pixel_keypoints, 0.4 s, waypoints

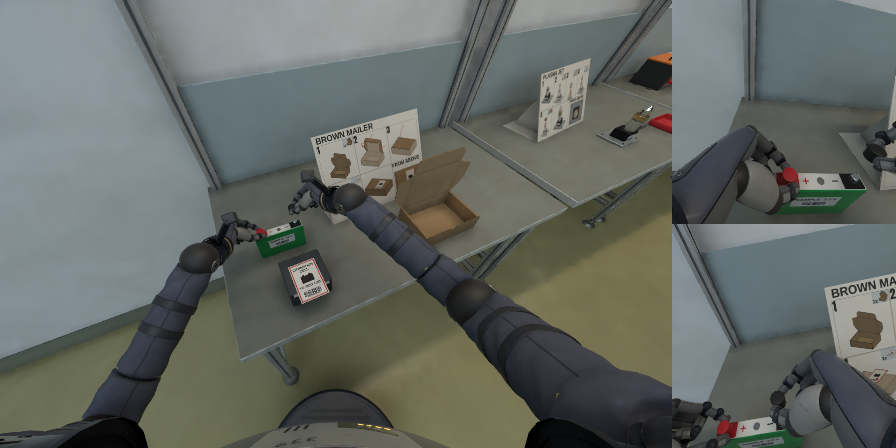R -119 -49 702, -71 46 53, -2 -77 64, 7, tips 16 31 125, 16 61 125, 7 44 65, -10 43 58, -22 41 52. L -225 23 718, 56 13 82, 60 61 -51, 8, tips 16 -29 125, 16 -59 125, 7 -45 65, -10 -43 58, -21 -41 52. Base. Head 0 50. Camera 1502, 0 -64 -77

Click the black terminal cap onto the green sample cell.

R486438500457476504458469497t501507498i501493498m500500500r500500500l500500500 L383503501423514504421508498t500501500i500499500m500500500r500500499l500499499
